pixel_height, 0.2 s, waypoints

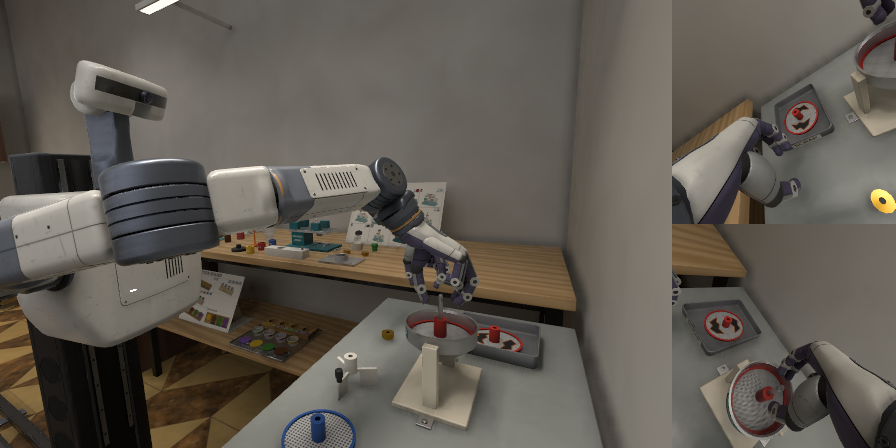R 172 218 546, 0 100 0, 100 0 -10, 38, tips 15 20 124, 24 73 125, 7 74 125, -10 40 61, -22 40 55. L 207 271 781, 0 100 0, -94 0 35, 41, tips 15 -19 124, 24 -75 125, 7 -75 125, -10 -40 66, -21 -39 59. Base. Camera 393, -1 15 99, 100 4 0

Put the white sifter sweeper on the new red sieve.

R437270220500500500499t500501500i500500500m500500500r500500501l501499504 L424280122500500500501t500500500i500500500m500500500r500500500l500500500 B500500500
